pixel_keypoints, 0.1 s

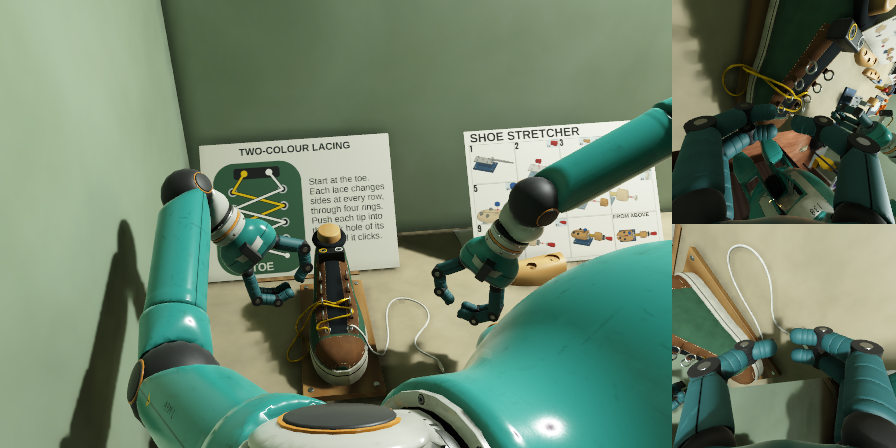R 198 140 901, -36 73 58, 80 56 -21, 13, tips 0 -16 130, 12 14 130, -12 14 131. L -63 102 874, 63 61 48, 71 -70 -2, 13, tips 0 16 129, 12 -14 131, -12 -14 131. Base. Camera 613, -5 -90 -44

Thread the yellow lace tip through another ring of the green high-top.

R649555481592606483609630487i500499500m500500500 L419509512471581499457595501t500500500i500499500m500500500 B500500500
